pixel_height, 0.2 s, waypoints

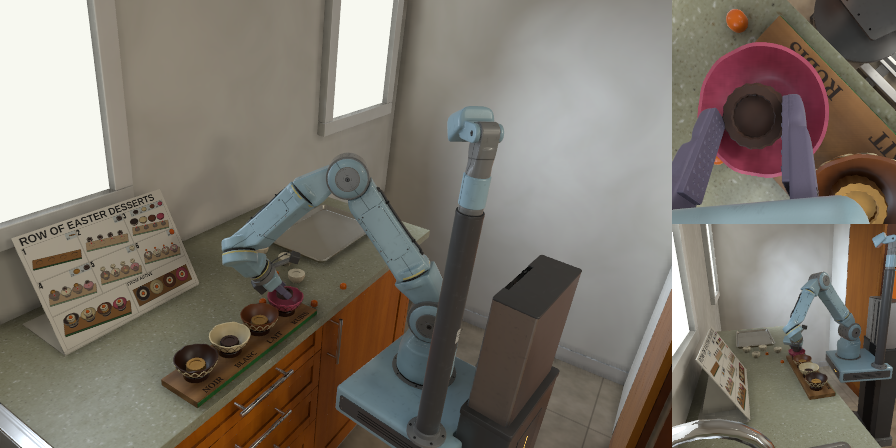R -76 795 1201, 59 76 26, 38 2 -92, 43. Base. Camera 884, 3 43 90, 100 -7 0

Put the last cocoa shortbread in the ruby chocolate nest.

R285296078501499500498 B500500500
